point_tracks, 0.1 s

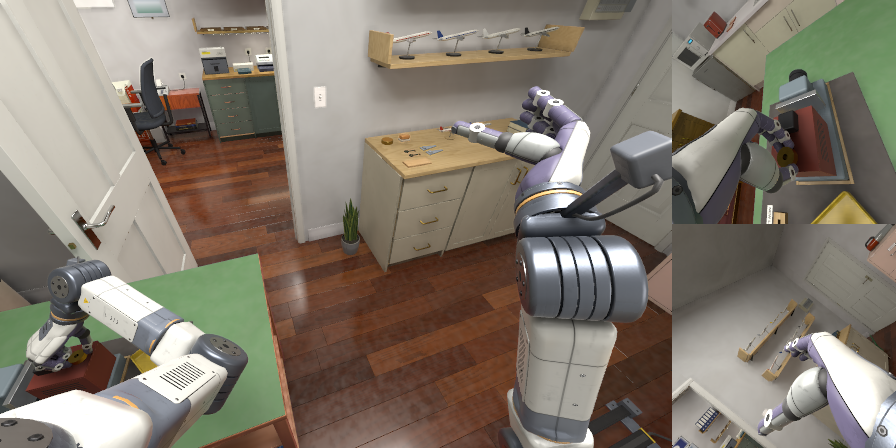R 210 -142 353, -42 -70 58, 90 -40 17, 96, tips 15 -12 123, 21 106 124, 4 106 125, -13 107 122, -28 104 102. L -585 294 619, 1 77 63, 79 -39 47, 20, tips 15 -27 124, 24 -61 125, 6 -64 125, -10 -43 56, -22 -42 51. Base. Camera 779, 0 -77 -63
0: (588.1, 166.9, 0.283)
1: (461.7, 127.8, 0.343)
2: (534.2, 97.9, 0.363)
3: (0.015, -0.012, 0.123)
4: (0.021, 0.106, 0.124)
5: (0.004, 0.106, 0.125)
6: (-0.013, 0.107, 0.122)
7: (-0.028, 0.104, 0.102)
10: (37.6, 325.3, 0.543)
11: (85.6, 348.5, 0.629)
12: (63.4, 359.6, 0.610)
13: (0.015, -0.027, 0.124)
14: (0.024, -0.061, 0.125)
15: (0.006, -0.064, 0.125)
16: (-0.010, -0.043, 0.056)
17: (-0.022, -0.042, 0.051)
base: (0.000, 0.000, 0.000)

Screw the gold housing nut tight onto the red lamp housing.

0: (586.7, 166.5, 0.284)
1: (460.6, 127.6, 0.343)
2: (533.1, 97.7, 0.363)
10: (39.9, 325.2, 0.545)
11: (82.3, 353.2, 0.623)
12: (69.9, 354.8, 0.620)
13: (0.016, -0.046, 0.118)
14: (0.022, -0.053, 0.122)
15: (0.006, -0.054, 0.121)
16: (-0.011, -0.042, 0.057)
17: (-0.021, -0.041, 0.051)
